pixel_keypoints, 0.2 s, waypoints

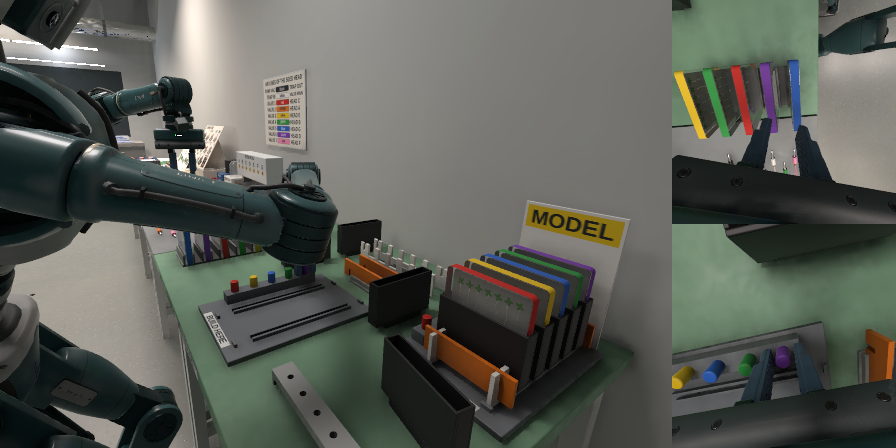R -70 101 770, -1 96 29, 83 -15 53, 25. L -390 -120 877, -2 96 28, -97 6 -26, 30. Base. Camera 358, 1 -96 -28

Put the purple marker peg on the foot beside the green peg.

R467490500458569498478562502 L344357500
